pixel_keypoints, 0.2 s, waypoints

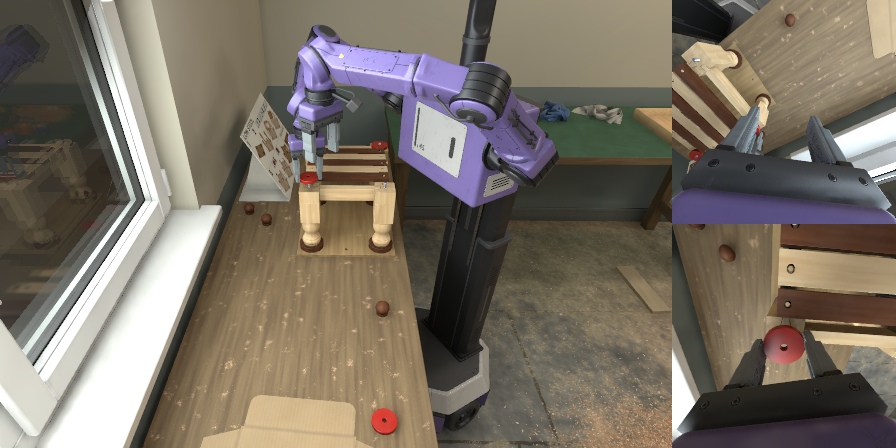R -79 -139 1240, 0 80 60, 97 -15 19, 53. L -33 -174 1031, 1 81 59, -68 44 -59, 66. Base. Camera 897, 0 -80 -60

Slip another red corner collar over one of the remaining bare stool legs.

R470370502461429502482425501 L484317500 B500500500
